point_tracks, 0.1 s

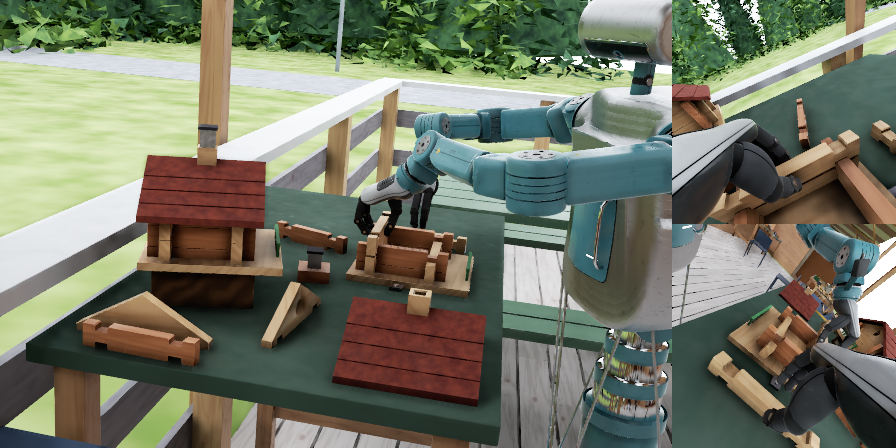R 194 -8 1730, -8 96 27, -28 24 -93, 38, tips 15 20 124, 21 73 126, 4 73 125. L 86 11 1570, 0 82 57, 99 9 -12, 14, tips 16 -30 125, 21 -57 125, 5 -59 125. Base. Camera 497, 8 -96 -27
0: (427.3, 167.0, 1.698)
1: (423.6, 216.5, 1.757)
2: (419.1, 222.5, 1.703)
3: (0.015, 0.020, 0.124)
4: (0.021, 0.073, 0.126)
5: (0.004, 0.073, 0.125)
10: (379.4, 178.0, 1.501)
11: (385.7, 229.1, 1.567)
12: (369.3, 227.7, 1.572)
13: (0.016, -0.030, 0.125)
14: (0.021, -0.057, 0.125)
15: (0.005, -0.059, 0.125)
base: (0.000, 0.000, 0.000)

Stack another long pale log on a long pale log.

0: (427.4, 166.9, 1.698)
1: (423.7, 216.3, 1.758)
2: (419.1, 222.5, 1.703)
3: (0.015, 0.019, 0.124)
10: (379.2, 180.0, 1.502)
11: (382.3, 230.7, 1.569)
12: (372.3, 229.8, 1.572)
13: (0.018, -0.043, 0.121)
14: (0.021, -0.048, 0.122)
15: (0.005, -0.057, 0.124)
